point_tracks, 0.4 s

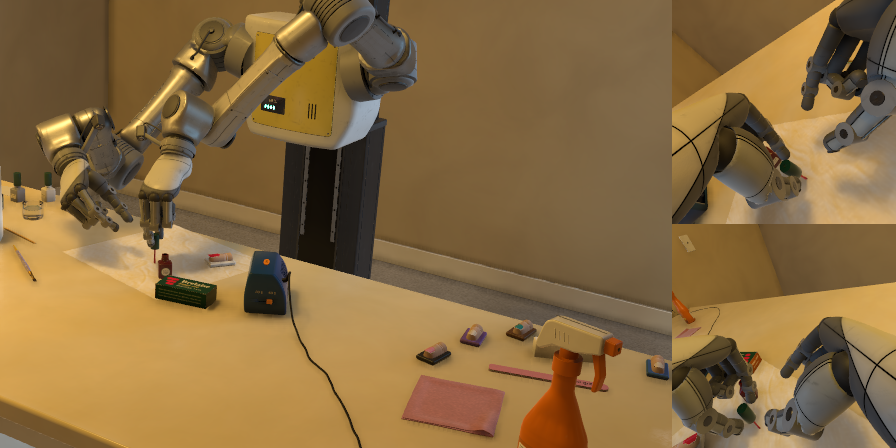R -394 -8 1653, 74 67 4, -22 30 -93, 25, tips 14 22 134, 16 80 135, 7 47 80, -11 44 72. L -331 20 1663, -8 94 32, 17 -30 94, 11, tips 15 -31 134, 17 -71 136, 6 -47 80, -11 -43 71. Camera 637, 8 -94 -32
0: (68.2, 174.4, 1.648)
1: (123.5, 215.2, 1.674)
2: (112.6, 222.5, 1.632)
3: (0.014, 0.022, 0.134)
4: (0.016, 0.080, 0.135)
5: (0.007, 0.047, 0.080)
6: (-0.011, 0.044, 0.072)
10: (155.4, 170.8, 1.624)
11: (157.1, 231.3, 1.678)
12: (150.9, 236.7, 1.648)
13: (0.015, -0.031, 0.134)
14: (0.017, -0.071, 0.136)
15: (0.006, -0.047, 0.080)
16: (-0.011, -0.043, 0.071)

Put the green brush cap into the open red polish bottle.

0: (68.1, 174.5, 1.648)
1: (123.5, 215.2, 1.674)
2: (112.5, 222.6, 1.631)
4: (0.017, 0.079, 0.135)
6: (-0.010, 0.044, 0.072)
10: (155.4, 170.7, 1.624)
11: (156.1, 232.1, 1.673)
12: (151.9, 235.8, 1.653)
13: (0.016, -0.038, 0.134)
14: (0.017, -0.062, 0.136)
15: (0.006, -0.047, 0.081)
